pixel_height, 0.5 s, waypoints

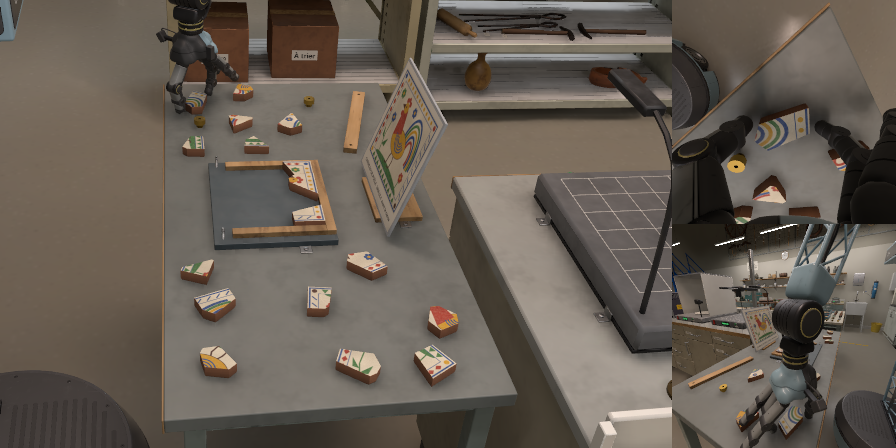R -284 985 1898, 2 100 3, 53 -4 85, 85, tips 0 -55 176, 30 125 157, 0 53 178, -30 124 157. Base. Camera 1013, 4 58 81, 100 -7 0

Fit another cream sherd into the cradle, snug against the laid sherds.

R194095029500500500466t500518499i500502498m500478499r500502498
